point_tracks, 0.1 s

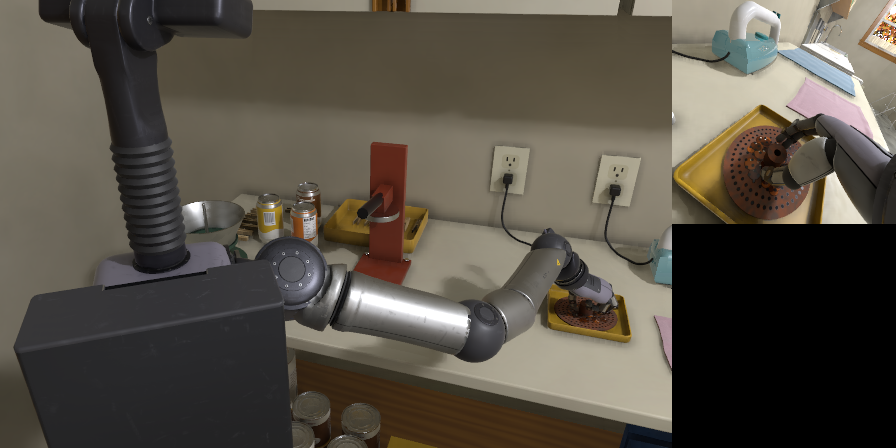R 511 166 1107, 14 63 76, 95 13 -28, 37, tips 13 15 105, 20 63 105, 6 64 105, -9 34 55. Base. Camera 671, -2 -90 -44
0: (600.3, 271.1, 1.016)
1: (571.5, 302.0, 1.115)
2: (601.5, 306.8, 1.099)
3: (0.013, 0.015, 0.105)
4: (0.020, 0.063, 0.105)
5: (0.006, 0.064, 0.105)
6: (-0.009, 0.034, 0.055)
base: (0.000, 0.000, 0.000)

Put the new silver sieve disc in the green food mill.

0: (600.9, 269.2, 1.014)
1: (571.9, 300.3, 1.114)
2: (602.1, 305.1, 1.098)
3: (0.013, 0.014, 0.105)
4: (0.020, 0.064, 0.105)
6: (-0.009, 0.034, 0.056)
